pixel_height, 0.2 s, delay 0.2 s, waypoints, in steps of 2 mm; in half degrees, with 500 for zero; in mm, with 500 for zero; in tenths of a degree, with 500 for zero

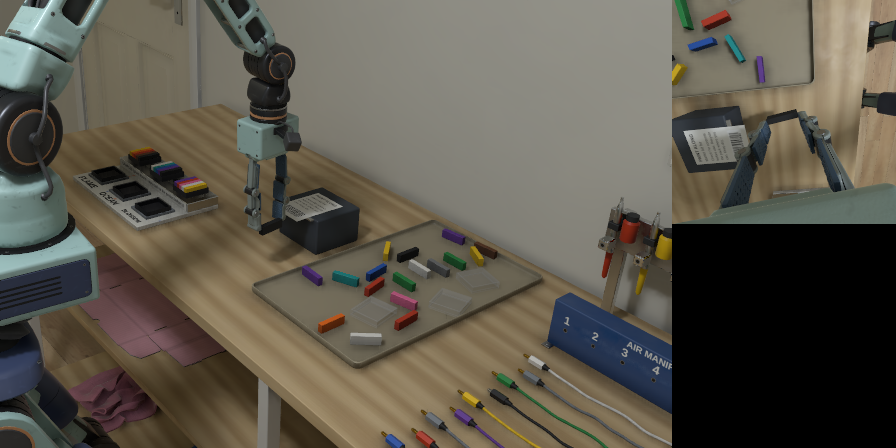R -88 659 1336, 1 100 0, -65 0 -76, 49. Base. Camera 1533, 3 45 89, 100 -6 0

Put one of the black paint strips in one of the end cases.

R228194437500494500495 B500500500
